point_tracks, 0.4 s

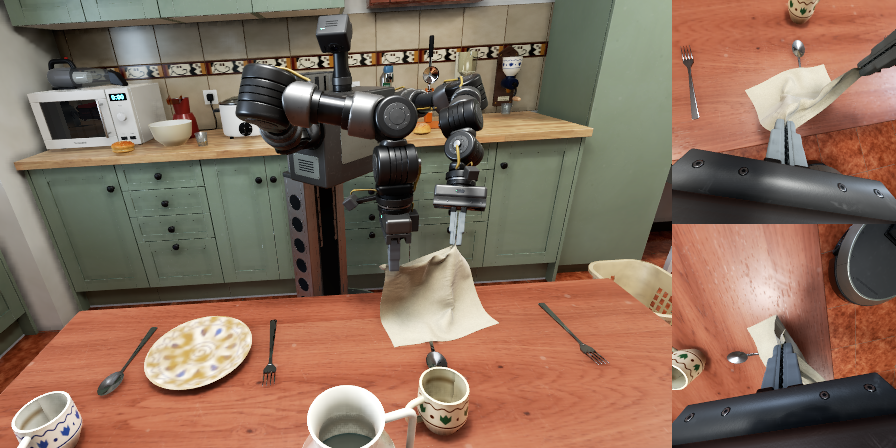R 118 81 775, 5 91 41, -2 -41 91, 2. L 267 36 845, -13 99 -11, -94 -8 32, 2. Camera 535, -5 -91 -41
0: (393.3, 208.3, 0.726)
1: (393.5, 265.4, 0.765)
2: (391.9, 260.1, 0.785)
10: (459.6, 186.7, 0.859)
11: (449.7, 238.6, 0.849)
12: (460.1, 239.6, 0.842)

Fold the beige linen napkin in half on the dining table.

0: (416.3, 186.3, 0.685)
1: (416.6, 247.5, 0.725)
2: (411.6, 243.1, 0.743)
10: (461.4, 163.1, 0.848)
11: (451.6, 215.7, 0.840)
12: (463.1, 216.8, 0.839)
